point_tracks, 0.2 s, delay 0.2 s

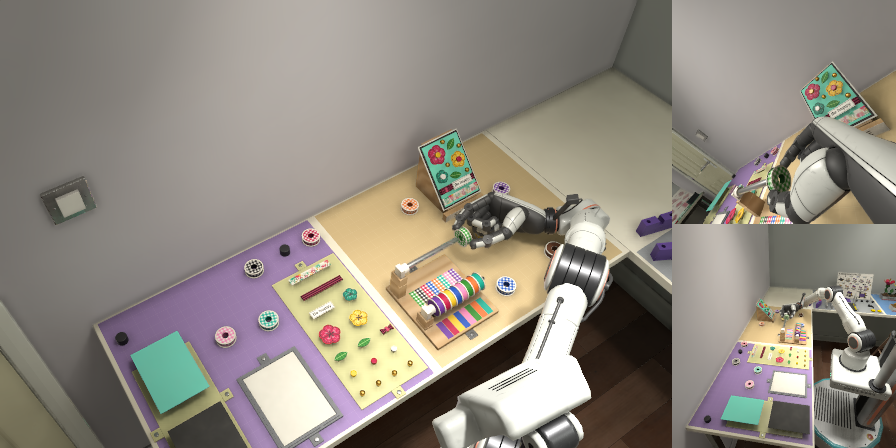R 317 22 1604, -83 50 -23, -54 -64 54, 25, tips 21 34 176, 21 96 178, 9 64 89, -14 60 79, -31 60 72. Base. Camera 2147, 0 -64 -77
0: (505.1, 207.4, 1.632)
1: (472.8, 238.5, 1.592)
2: (460.5, 226.2, 1.616)
3: (0.021, 0.034, 0.176)
4: (0.021, 0.096, 0.178)
5: (0.009, 0.064, 0.089)
6: (-0.014, 0.060, 0.079)
7: (-0.031, 0.060, 0.072)
base: (0.000, 0.000, 0.000)

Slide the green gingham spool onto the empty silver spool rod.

0: (501.4, 208.1, 1.629)
1: (467.2, 237.3, 1.592)
2: (458.9, 229.2, 1.608)
3: (0.022, 0.044, 0.174)
4: (0.022, 0.088, 0.176)
5: (0.010, 0.064, 0.089)
